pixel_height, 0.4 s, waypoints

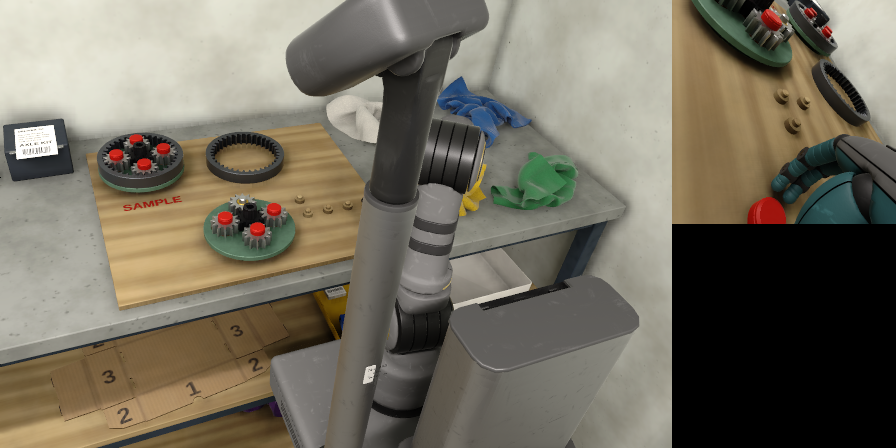R 170 788 988, 0 100 0, -88 0 48, 40, tips 13 13 104, 20 65 105, 5 66 105. Base. Camera 814, 6 63 77, 100 -10 0

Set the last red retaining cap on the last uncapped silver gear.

R381219025500500500489t500506500i500495500m500495500 B500500500
